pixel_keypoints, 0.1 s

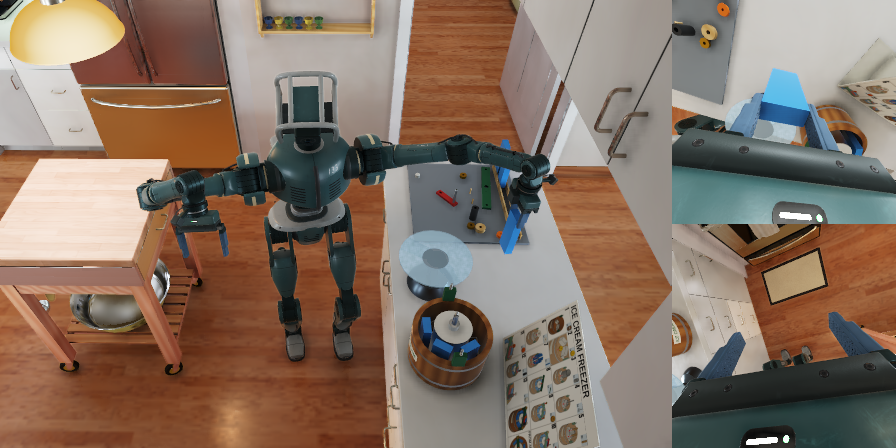R -374 81 1482, 11 92 38, -98 4 17, 110. L 562 -21 1610, 0 67 74, 13 73 -67, 54. Base. Camera 1507, 0 -68 -73

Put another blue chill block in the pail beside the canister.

R362481501391537501349540500 L689445501683499503675476499 B517498479
